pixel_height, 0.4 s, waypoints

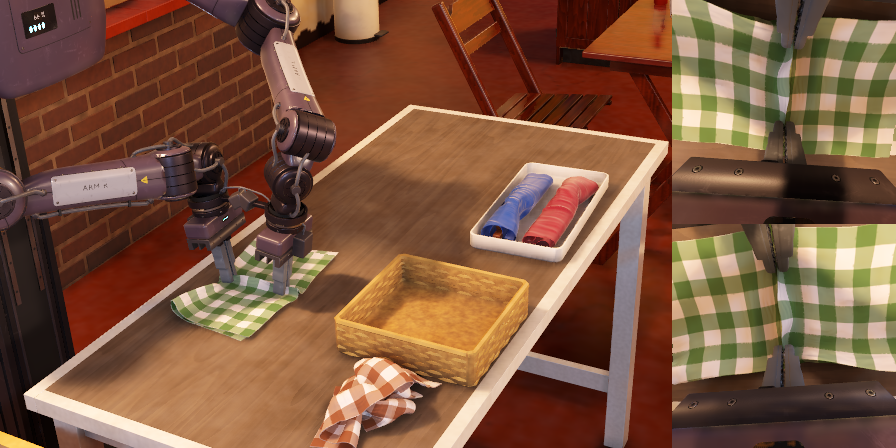R -236 890 1585, 14 99 -7, -45 0 -89, 2. L -142 889 1536, -13 99 7, 45 0 89, 2. Base. Camera 905, -3 45 89, 100 6 0

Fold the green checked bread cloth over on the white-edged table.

R227270022500500500501 L280281023500500500501 B500500500
